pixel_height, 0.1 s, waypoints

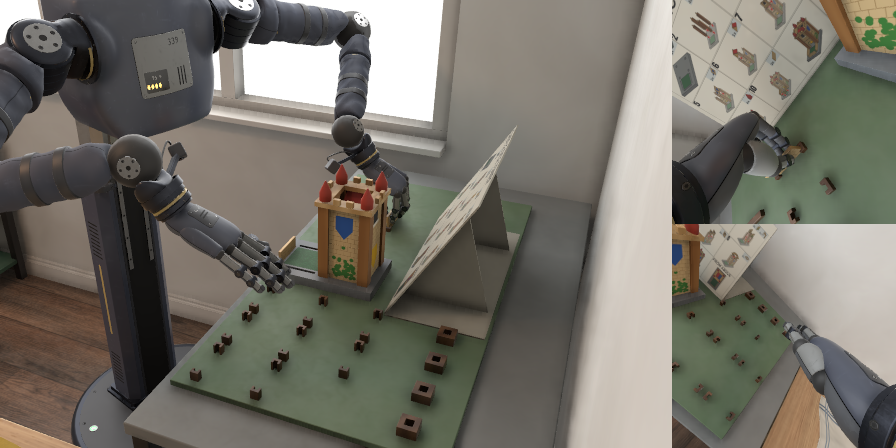R -162 569 851, 1 100 0, 99 -1 -17, 29, tips 56 104 74, 27 143 97, 4 154 102, -17 145 98, -40 123 86. L 138 740 1396, 11 98 18, -85 0 53, 1, tips 15 -39 125, 21 -56 127, 4 -54 125, -13 -50 122, -28 -49 109. Base. Camera 784, 1 48 88, 100 -2 0

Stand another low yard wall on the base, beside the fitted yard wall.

R221281214500500500499t501499500m500500500r500500500l500499501 L386193104500512500499t501483494i499512495m500502499r501504498l500500500
